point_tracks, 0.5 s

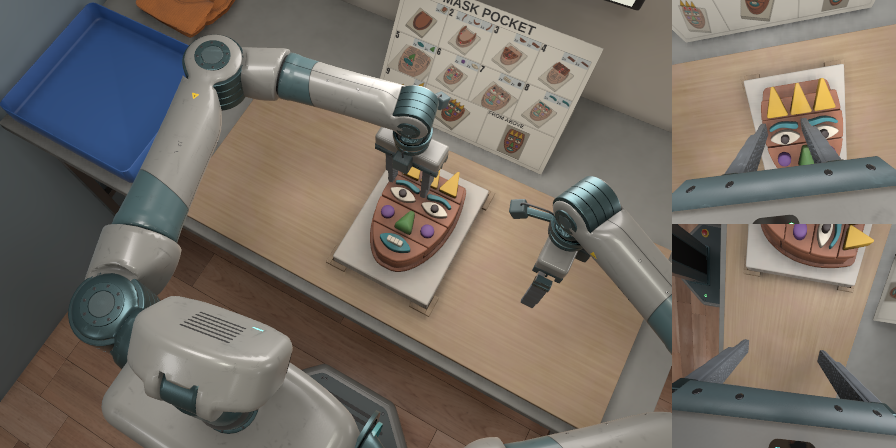R 372 79 1119, 8 39 92, 50 -81 31, 128. L 149 -84 1280, 7 39 92, 85 45 -26, 62. Base. Camera 1264, -8 -39 -92
0: (560.5, 242.5, 1.009)
1: (526.9, 302.3, 1.096)
2: (559.6, 233.1, 1.142)
10: (410.0, 152.5, 1.170)
11: (425.9, 190.4, 1.269)
12: (390.4, 172.9, 1.290)
base: (0.000, 0.000, 0.000)

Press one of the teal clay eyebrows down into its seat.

0: (560.4, 242.6, 1.009)
1: (526.9, 302.4, 1.096)
2: (559.6, 233.2, 1.141)
10: (410.1, 153.4, 1.174)
11: (422.7, 189.8, 1.275)
12: (393.4, 175.1, 1.293)
